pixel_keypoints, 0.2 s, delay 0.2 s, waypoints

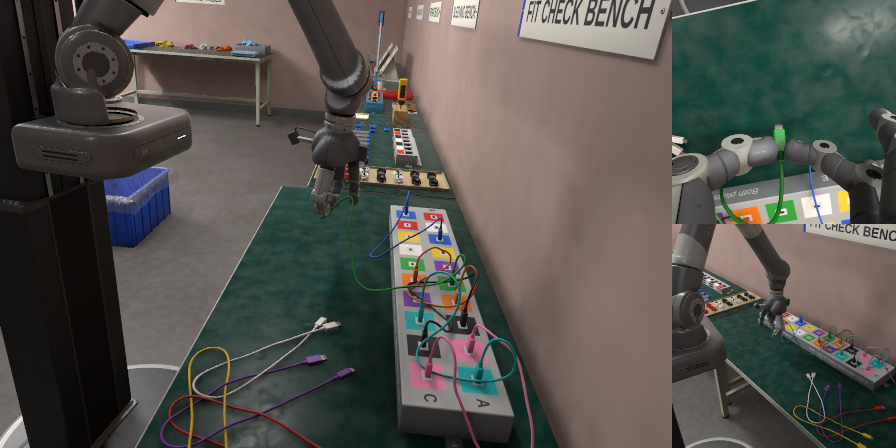R -18 -33 1059, -14 89 43, 32 -37 87, 5, tips 0 -18 159, 30 94 176, 0 10 160, -30 98 175. Base. Camera 1280, 6 -92 -39

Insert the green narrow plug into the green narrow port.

R501388483507475481509470476t500512493i500501500m500484490r500497501 B500500501
